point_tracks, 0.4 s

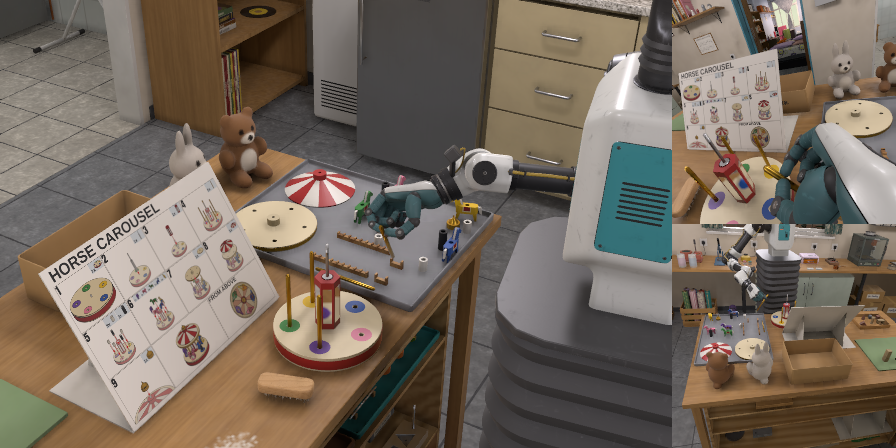R 82 23 1640, -47 86 -21, -83 -35 44, 0, tips 17 36 106, 19 54 108, 7 44 66, -10 41 59, -22 41 53. Base. Camera 1860, 0 -84 -54
0: (408.8, 180.6, 1.665)
1: (384.0, 237.5, 1.636)
2: (374.8, 233.6, 1.644)
3: (0.017, 0.036, 0.106)
4: (0.019, 0.054, 0.108)
5: (0.007, 0.044, 0.066)
6: (-0.010, 0.041, 0.059)
7: (-0.022, 0.041, 0.053)
base: (0.000, 0.000, 0.000)

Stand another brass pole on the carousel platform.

0: (403.8, 203.7, 1.634)
1: (373.4, 253.2, 1.578)
2: (364.0, 249.1, 1.588)
3: (0.018, 0.039, 0.105)
4: (0.019, 0.051, 0.106)
5: (0.007, 0.044, 0.067)
7: (-0.021, 0.040, 0.054)
base: (0.000, 0.000, -0.001)
